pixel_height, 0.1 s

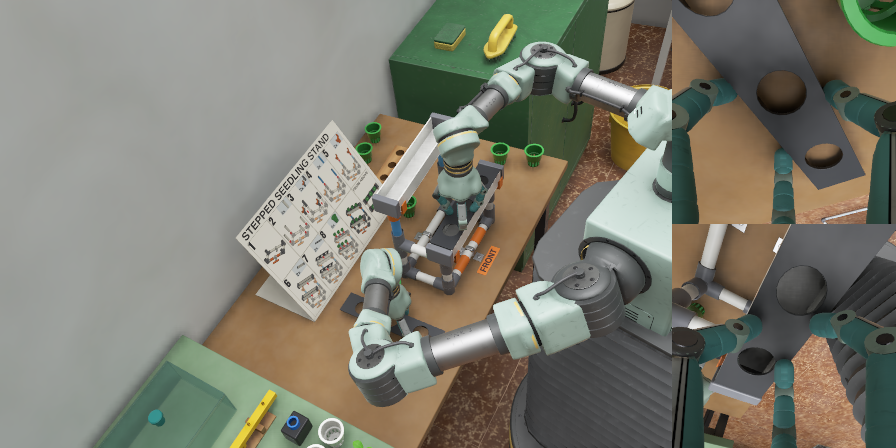R 60 1122 942, -1 100 0, 84 1 -54, 43, tips 0 -28 146, 27 16 146, -25 15 146. L -123 1312 786, 0 100 0, 54 0 84, 77, tips 0 43 149, 41 -25 148, -41 -24 148. Base. Camera 1329, -15 75 64, 98 20 0

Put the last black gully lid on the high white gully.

R460214204500500499498t500500500i499500500m501499501 L393320034500500500485t500495500i498503500m503504500 B500500500
